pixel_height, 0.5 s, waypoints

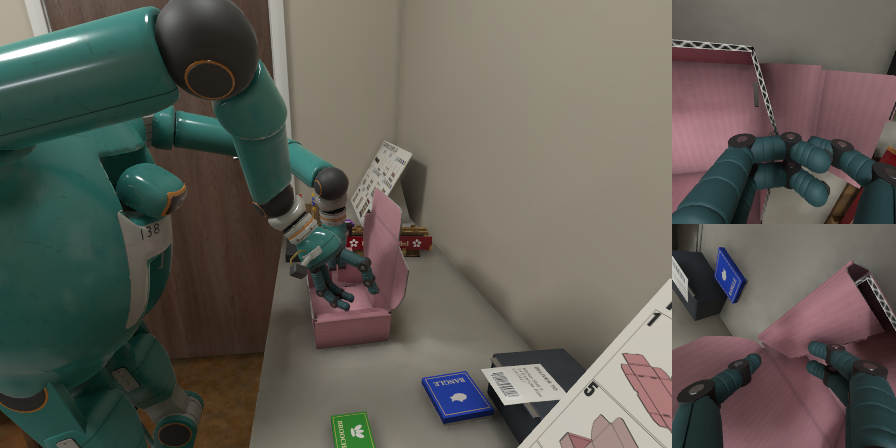R 34 336 564, 63 77 -10, -68 61 41, 50, tips 0 -34 145, 12 34 147, -12 32 146. L -8 395 766, 2 98 18, -13 -17 98, 0, tips 0 31 129, 12 21 96, -12 22 92. Base. Camera 425, -1 33 94, 100 2 0

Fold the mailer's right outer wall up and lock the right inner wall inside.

R352289092509520513500t500500500i500499499m500500500 L333276014501500502500t500500500i500500501m500499502 B500500500
